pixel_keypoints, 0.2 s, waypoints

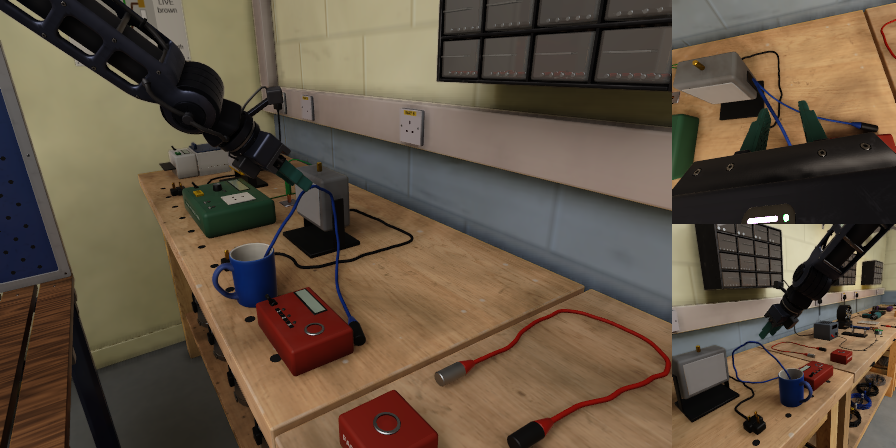R -69 -77 761, 62 47 63, 57 28 -77, 40. Camera 1298, -5 -93 -37

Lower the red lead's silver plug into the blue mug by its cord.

R410373500452428500469438500
